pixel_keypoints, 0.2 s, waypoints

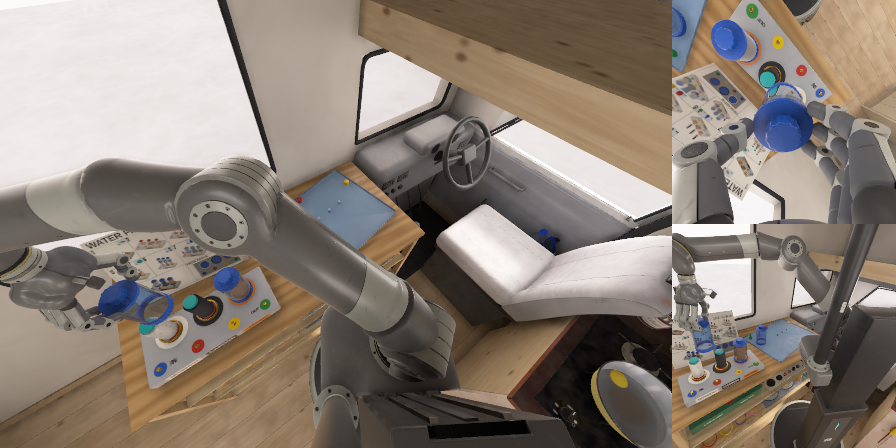R -514 168 520, 1 55 84, -21 82 -54, 77, tips 0 -52 176, 30 38 178, 0 48 178, -30 38 178. Base. Camera 897, 0 -55 -84

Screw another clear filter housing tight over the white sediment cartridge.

R205605503271600496249655510t500518498i500489498m500491499r500489498 B500500500
